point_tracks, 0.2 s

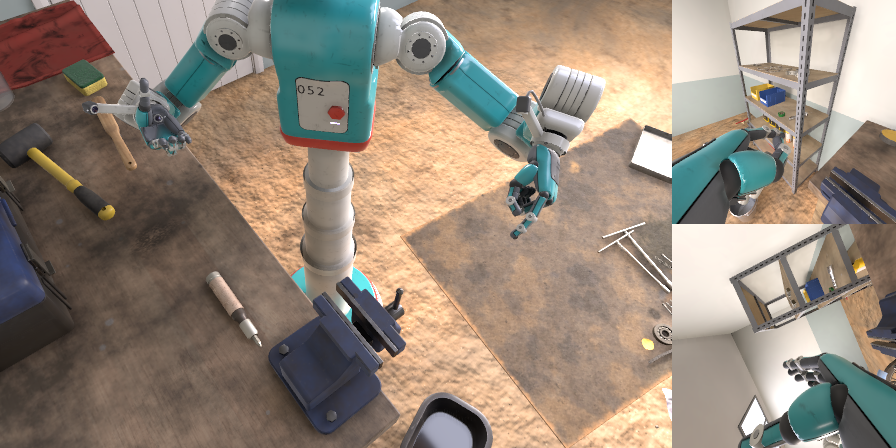R -218 -133 572, 38 -24 -90, 38 92 -9, 63, tips 10 -8 81, 14 69 82, 3 70 83, -8 70 80, -19 69 68. L 203 -19 589, -75 55 37, -34 -80 50, 0, tips 22 -51 62, 19 -73 80, 4 -26 42, -6 -25 39, -14 -25 36. Camera 805, 1 -57 -82
0: (151.2, 149.9, 0.679)
1: (142.2, 81.4, 0.576)
2: (165.9, 143.9, 0.568)
3: (0.010, -0.008, 0.081)
4: (0.014, 0.069, 0.082)
5: (0.003, 0.070, 0.083)
6: (-0.008, 0.070, 0.080)
7: (-0.019, 0.069, 0.068)
10: (590.2, 148.7, 0.544)
11: (494.5, 201.4, 0.594)
12: (502.8, 214.0, 0.584)
13: (0.022, -0.051, 0.062)
14: (0.019, -0.073, 0.080)
15: (0.004, -0.026, 0.042)
16: (-0.006, -0.025, 0.039)
17: (-0.014, -0.025, 0.036)

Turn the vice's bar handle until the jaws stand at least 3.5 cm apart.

0: (173.5, 142.8, 0.689)
1: (85.7, 107.3, 0.590)
2: (130.5, 135.0, 0.562)
10: (590.2, 148.6, 0.544)
11: (494.6, 201.4, 0.594)
12: (502.8, 214.0, 0.584)
13: (0.022, -0.052, 0.062)
